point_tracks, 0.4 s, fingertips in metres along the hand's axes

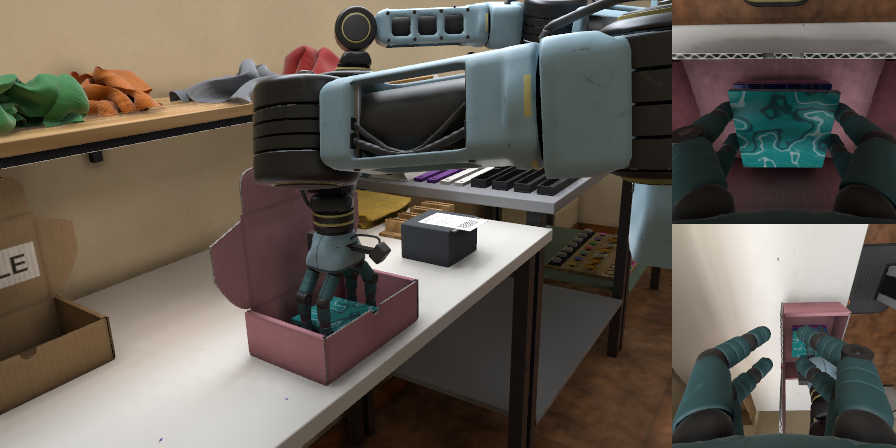R 23 -90 974, -3 98 19, 77 15 -62, 24, tips 19 -20 131, 19 20 131, -19 20 131, -19 -20 131. L 5 135 877, 6 95 29, -63 26 -73, 89, tips 18 53 131, 19 -53 131, -19 -53 132, -19 53 132. Base. Camera 428, -5 -95 -30
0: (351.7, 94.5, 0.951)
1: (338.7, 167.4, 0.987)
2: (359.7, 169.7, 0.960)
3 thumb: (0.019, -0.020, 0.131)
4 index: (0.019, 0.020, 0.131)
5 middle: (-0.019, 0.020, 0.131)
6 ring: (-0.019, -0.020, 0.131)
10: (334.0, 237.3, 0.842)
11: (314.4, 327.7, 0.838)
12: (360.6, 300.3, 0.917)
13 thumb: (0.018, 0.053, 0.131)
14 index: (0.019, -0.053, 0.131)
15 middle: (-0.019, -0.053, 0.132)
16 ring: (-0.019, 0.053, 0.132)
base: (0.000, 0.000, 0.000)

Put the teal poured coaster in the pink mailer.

0: (351.7, 94.5, 0.950)
1: (338.7, 167.4, 0.987)
2: (359.5, 169.8, 0.960)
3 thumb: (0.019, -0.021, 0.131)
6 ring: (-0.019, -0.021, 0.131)
10: (334.3, 241.4, 0.843)
11: (313.6, 332.3, 0.838)
12: (361.7, 303.4, 0.920)
13 thumb: (0.018, 0.056, 0.131)
14 index: (0.019, -0.056, 0.131)
15 middle: (-0.019, -0.057, 0.132)
16 ring: (-0.019, 0.056, 0.132)
